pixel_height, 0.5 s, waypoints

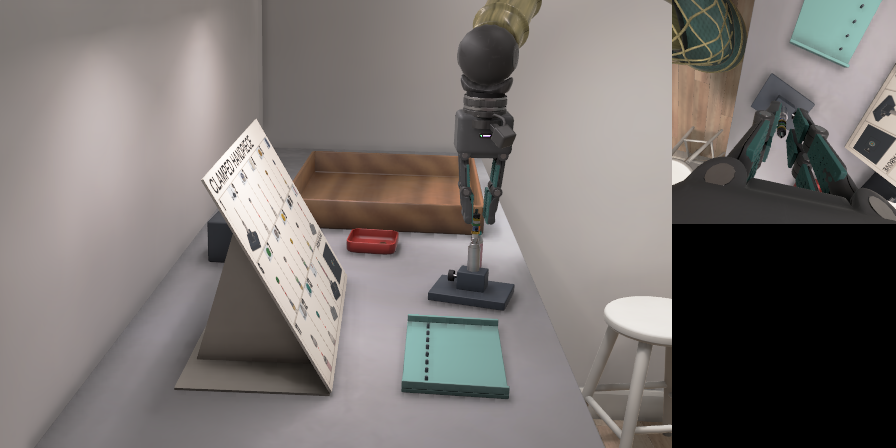R 222 348 1296, 0 100 1, -100 0 4, 19. Camera 497, 0 28 96, 100 -2 0

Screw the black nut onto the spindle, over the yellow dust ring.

R484207149500381499500
